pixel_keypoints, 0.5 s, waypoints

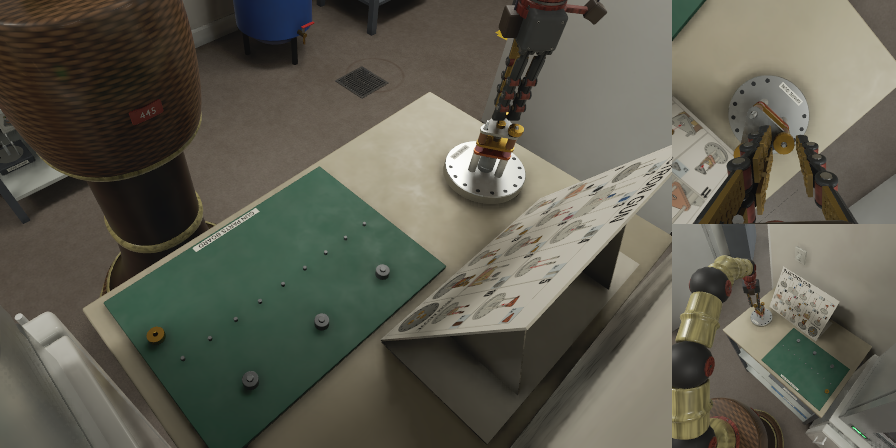R 290 -208 835, -3 62 78, -3 -78 62, 28. Base. Camera 666, 2 -63 -78

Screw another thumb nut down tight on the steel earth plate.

R692217496679328497657302495 B500500500
